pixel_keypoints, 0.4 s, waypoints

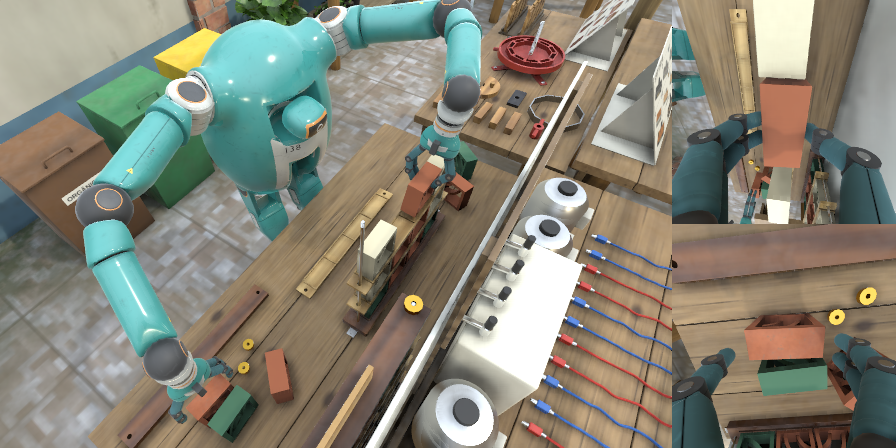R -296 381 876, 2 60 80, 61 -64 47, 110, tips 0 -64 146, 12 63 147, -12 63 147. L 220 -114 958, -13 63 77, 81 52 -28, 38, tips 0 28 145, 12 -28 146, -12 -28 146. Base. Camera 1049, -3 -60 -80

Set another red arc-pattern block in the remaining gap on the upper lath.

R355731520348792518394716519t500500500i500500500m500500500 L604374503595438504579426500t500478493i500518495m500518495 B500500500
